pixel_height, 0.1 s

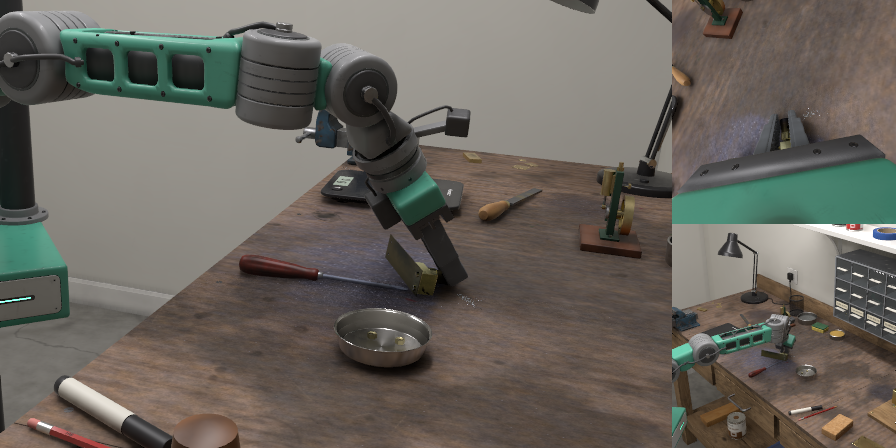R 152 314 837, 50 82 27, 26 16 -95, 17. Camera 338, 2 31 95, 100 -6 0

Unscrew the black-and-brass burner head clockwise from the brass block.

R449265024487498496483
